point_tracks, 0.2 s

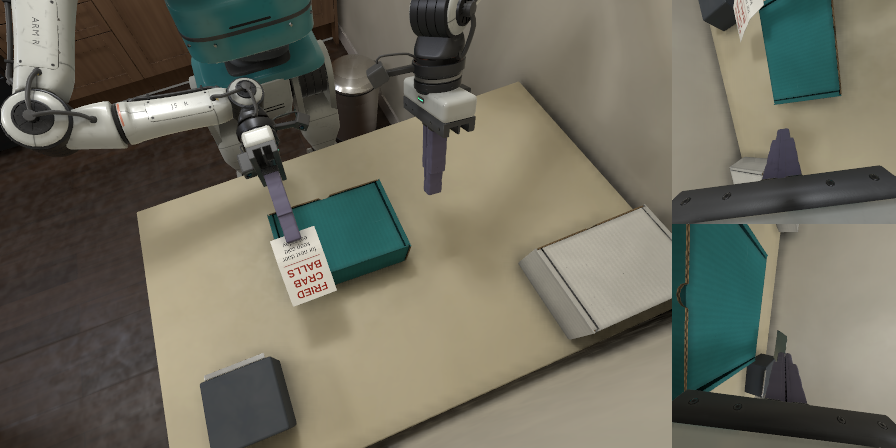R -71 18 568, 34 92 -20, 3 -22 -97, 0. L 164 -65 589, 13 77 62, -26 -58 77, 0. Camera 1471, -5 -44 -90
0: (269.0, 168.8, 0.592)
1: (291.9, 235.1, 0.578)
2: (290.8, 232.7, 0.558)
10: (434.7, 116.1, 0.515)
11: (428.9, 181.5, 0.597)
12: (434.5, 187.3, 0.582)

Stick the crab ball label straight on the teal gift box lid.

0: (288.6, 150.6, 0.615)
1: (311.2, 214.0, 0.600)
2: (310.7, 211.1, 0.581)
10: (434.8, 116.1, 0.515)
11: (428.9, 181.5, 0.597)
12: (434.5, 187.3, 0.582)
